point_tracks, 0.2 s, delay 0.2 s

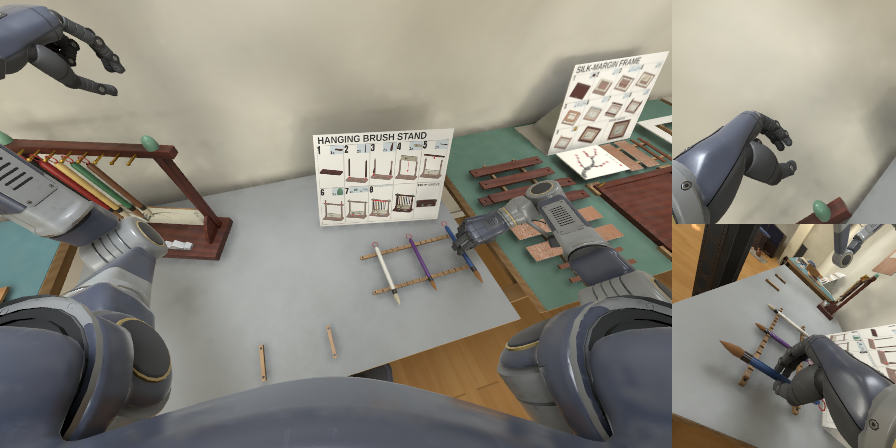R 388 77 688, -18 57 80, -95 11 -30, 9, tips 15 34 124, 24 58 125, 7 59 125, -10 41 59, -21 40 54. L -378 -245 373, 10 -1 100, -14 99 3, 22, tips 15 -28 125, 24 -65 125, 6 -65 126, -10 -40 66, -22 -39 60. Base. Head 0 57. Camera 674, 0 -54 -84
0: (490.3, 226.2, 0.592)
1: (465.1, 247.4, 0.692)
2: (457.7, 248.8, 0.683)
3: (0.015, 0.034, 0.124)
4: (0.024, 0.058, 0.125)
5: (0.007, 0.059, 0.125)
6: (-0.010, 0.041, 0.059)
7: (-0.021, 0.040, 0.054)
10: (-9.8, 7.4, 0.253)
11: (106.2, 88.2, 0.373)
12: (109.1, 62.7, 0.372)
13: (0.015, -0.028, 0.125)
14: (0.024, -0.065, 0.125)
15: (0.006, -0.065, 0.126)
16: (-0.010, -0.040, 0.066)
17: (-0.022, -0.039, 0.060)
base: (0.000, 0.000, 0.000)
head: (0.001, 1.001)

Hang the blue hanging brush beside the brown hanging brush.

0: (497.5, 219.6, 0.565)
1: (469.0, 243.0, 0.664)
2: (463.8, 243.9, 0.658)
3: (0.016, 0.042, 0.122)
4: (0.023, 0.055, 0.124)
5: (0.006, 0.056, 0.124)
10: (-10.0, 7.5, 0.253)
11: (106.1, 88.2, 0.373)
12: (108.9, 62.7, 0.372)
15: (0.006, -0.066, 0.126)
17: (-0.021, -0.039, 0.059)
